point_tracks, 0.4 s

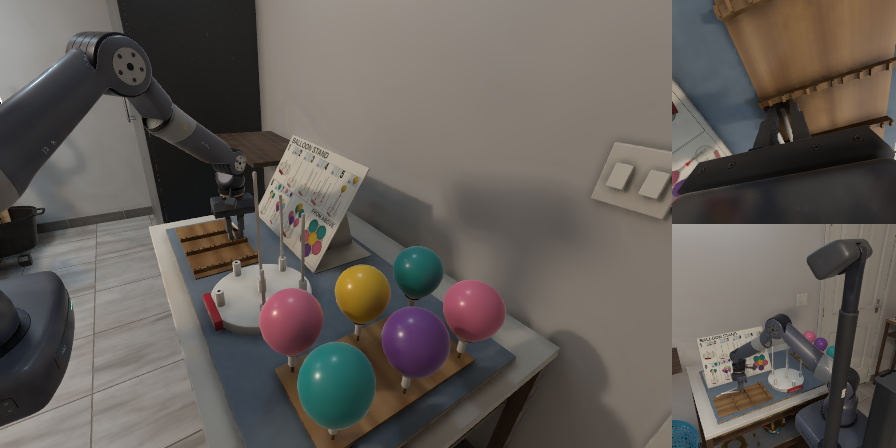R -296 33 947, -5 90 44, -85 19 -49, 20. Base. Camera 1340, 5 -89 -45
0: (231.3, 196.4, 0.895)
1: (241.4, 232.9, 0.957)
2: (228.0, 235.7, 0.937)
base: (0.000, 0.000, 0.000)

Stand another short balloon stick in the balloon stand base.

0: (231.4, 197.9, 0.896)
1: (241.5, 234.3, 0.959)
2: (228.1, 237.0, 0.939)
base: (0.000, 0.000, 0.001)
